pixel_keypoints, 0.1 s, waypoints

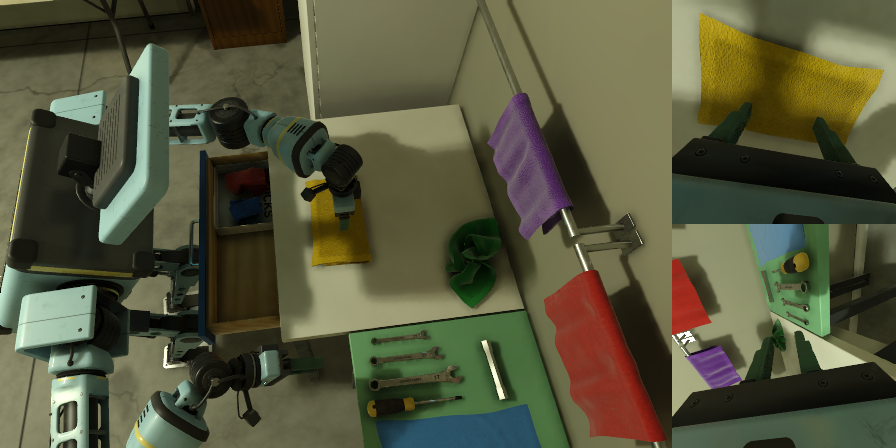R -45 289 927, 90 5 44, -41 47 78, 30. L 14 -36 1175, 1 44 90, -13 -89 44, 86. Base. Camera 1212, -1 -45 -90

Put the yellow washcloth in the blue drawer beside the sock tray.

R421715499482704500473713500 L504448512502456510507509511 B501500500
